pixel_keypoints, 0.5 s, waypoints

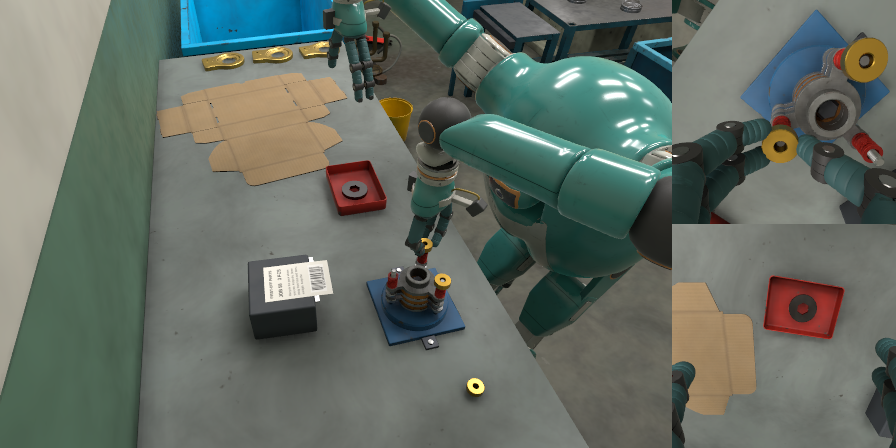R 23 -292 935, 1 72 70, 41 63 -66, 126, tips 0 -75 146, 12 74 147, -12 74 147. L 152 32 811, 1 72 69, -60 56 -58, 16, tips 0 17 145, 12 -17 146, -12 -17 146. Base. Camera 715, -1 -72 -70

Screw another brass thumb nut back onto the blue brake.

R510186500495256500527303500 L596445502580524518592528487t500479490i500516494m500518492 B500500500
